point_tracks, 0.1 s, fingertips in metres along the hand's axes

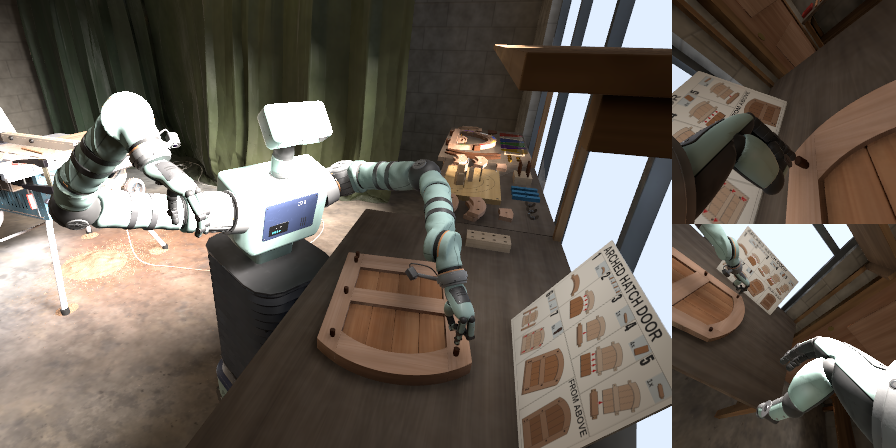R -260 0 679, -2 90 43, 84 24 -48, 59, tips 12 3 104, 18 75 105, 3 75 105. L 259 248 821, 2 95 31, -31 -29 91, 0, tips 17 -37 67, 15 -40 105, 5 -36 62. Base. Camera 641, 1 -90 -43
0: (176.6, 156.7, 0.628)
1: (173.3, 217.8, 0.698)
2: (202.7, 228.6, 0.660)
3 thumb: (0.012, 0.003, 0.104)
4 index: (0.018, 0.075, 0.105)
5 middle: (0.003, 0.075, 0.105)
10: (461.0, 288.6, 0.783)
11: (453.7, 336.4, 0.830)
12: (459.3, 341.7, 0.812)
13 thumb: (0.017, -0.037, 0.067)
14 index: (0.015, -0.040, 0.105)
15 middle: (0.005, -0.036, 0.062)
base: (0.000, 0.000, 0.000)

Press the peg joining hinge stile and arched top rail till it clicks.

0: (176.5, 156.7, 0.628)
1: (173.4, 217.8, 0.698)
2: (202.5, 228.6, 0.661)
3 thumb: (0.013, 0.003, 0.104)
10: (460.0, 291.6, 0.786)
11: (452.9, 339.0, 0.833)
12: (458.4, 344.3, 0.815)
13 thumb: (0.018, -0.037, 0.068)
14 index: (0.014, -0.041, 0.105)
